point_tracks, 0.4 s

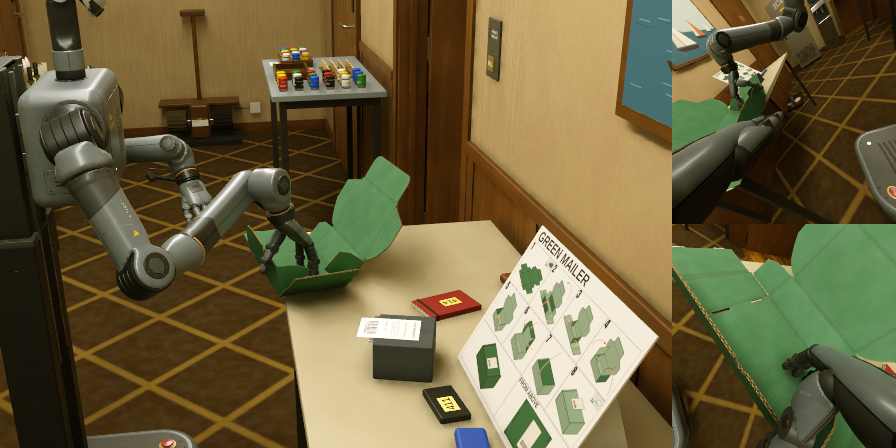R -119 107 1859, -25 96 15, 77 11 63, 96, tips 18 -9 122, 29 106 124, 6 107 125, -18 107 121. L -366 22 2151, 9 96 28, -56 -19 81, 28, tips 58 -103 74, 33 -142 97, 6 -153 101, -22 -144 96. Base. Camera 1605, -2 -93 -36
0: (295.9, 219.5, 1.841)
1: (262.3, 267.7, 1.822)
2: (303.2, 271.2, 1.895)
3: (0.018, -0.009, 0.122)
4: (0.029, 0.106, 0.124)
5: (0.006, 0.107, 0.125)
6: (-0.018, 0.107, 0.121)
10: (191.3, 187.4, 2.117)
11: (193.6, 229.4, 2.170)
12: (201.2, 232.9, 2.131)
13: (0.058, -0.103, 0.074)
14: (0.033, -0.142, 0.097)
15: (0.006, -0.153, 0.101)
16: (-0.022, -0.144, 0.096)
base: (0.000, 0.000, 0.000)

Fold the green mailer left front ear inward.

0: (298.0, 225.9, 1.846)
1: (262.1, 272.1, 1.823)
2: (302.1, 278.2, 1.897)
3: (0.017, -0.007, 0.123)
5: (0.006, 0.118, 0.124)
10: (193.5, 190.1, 2.106)
11: (196.0, 232.1, 2.159)
12: (203.2, 235.9, 2.119)
16: (-0.022, -0.144, 0.097)
